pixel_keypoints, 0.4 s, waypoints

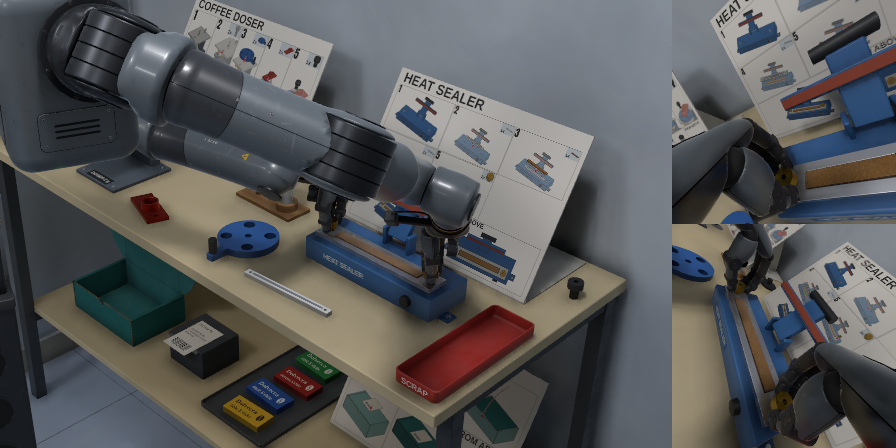R 157 78 1732, -2 87 49, 6 -49 87, 16, tips 18 30 123, 25 64 124, 6 62 124, -13 42 57. L -11 -6 1870, 0 87 49, -36 46 -81, 16, tips 18 -31 123, 25 -65 125, 6 -62 123, -14 -43 57. Base. Camera 1001, 2 -87 -50

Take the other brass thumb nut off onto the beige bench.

R599474501598573505591564496t500518494i499492498m500493497r500501499 L494401500495496503493488497t503483495i499511497m500507497r500500500 B500500500
